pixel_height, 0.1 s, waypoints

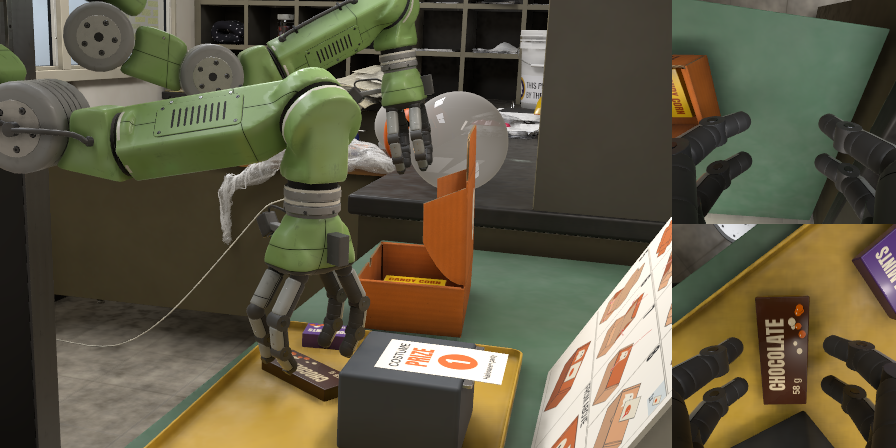R -21 327 857, -1 100 0, 75 0 66, 62, tips 19 -39 147, 18 39 147, -18 39 147, -18 -39 147. L 135 192 1373, 20 98 -5, 22 0 98, 53, tips 18 34 147, 18 -34 147, -18 -35 146, -18 35 146. Base. Camera 369, 1 22 98, 100 -3 0

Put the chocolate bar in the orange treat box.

R307360026500501499485t500508500i500492500m500492500r500508500 L413160176t500500500i500500500m500500500r500500500 B500500500
